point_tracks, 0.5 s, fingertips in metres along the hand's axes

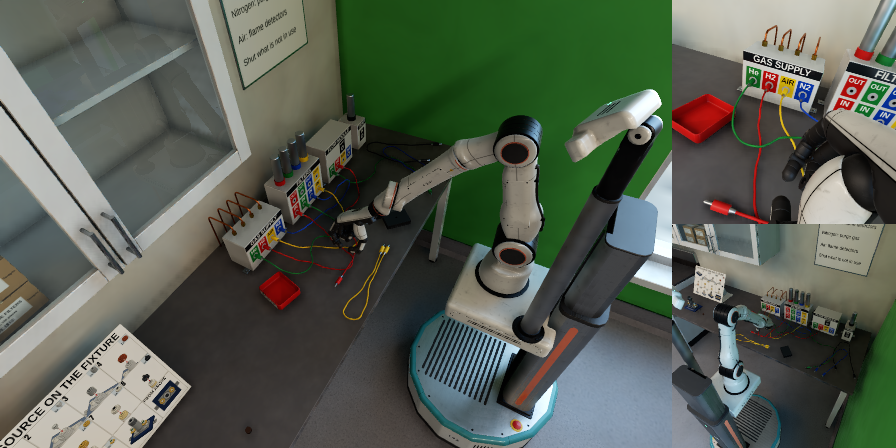R 35 94 1438, -13 87 47, -82 -36 44, 9, tips 24 45 154, 25 89 157, 9 61 105, -14 57 94, -30 55 85. Base. Camera 2049, -7 -67 -73
0: (349.5, 220.0, 1.381)
1: (348.0, 250.7, 1.431)
2: (341.2, 247.5, 1.444)
3 thumb: (0.024, 0.045, 0.154)
4 index: (0.025, 0.089, 0.157)
5 middle: (0.009, 0.061, 0.105)
6 ring: (-0.014, 0.057, 0.094)
7 little: (-0.030, 0.055, 0.085)
base: (0.000, 0.000, 0.000)

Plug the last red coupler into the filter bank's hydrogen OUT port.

0: (348.0, 241.2, 1.386)
1: (348.1, 271.4, 1.434)
2: (340.9, 269.0, 1.443)
4 index: (0.024, 0.089, 0.156)
5 middle: (0.009, 0.062, 0.105)
6 ring: (-0.015, 0.057, 0.094)
